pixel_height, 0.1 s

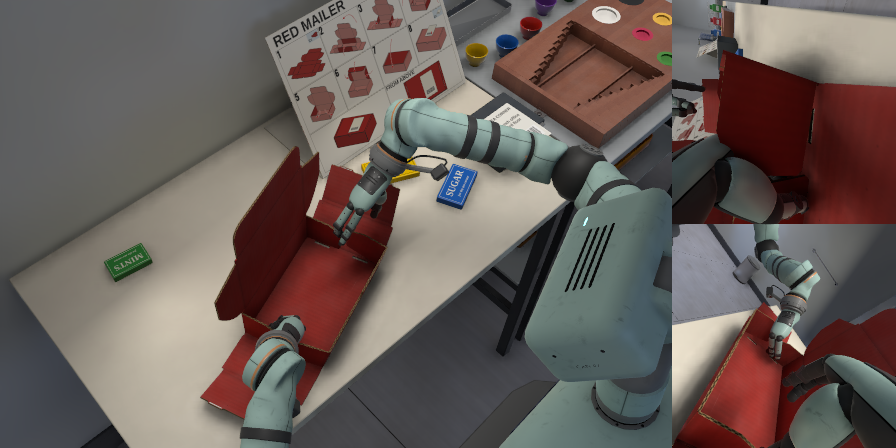R 26 1001 746, -16 99 -1, -69 -12 -72, 67, tips 13 1 105, 17 86 105, 4 75 105. L -123 1100 582, -50 79 35, -60 -3 -80, 0, tips 15 -29 105, 17 -39 104, 3 -38 103. Base. Camera 1116, -1 80 60, 100 1 0

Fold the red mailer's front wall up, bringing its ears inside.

R359225106505483495496t500503500i500501500m500495500 L271339005502500504500t502474488i499514492m501504498 B500500500
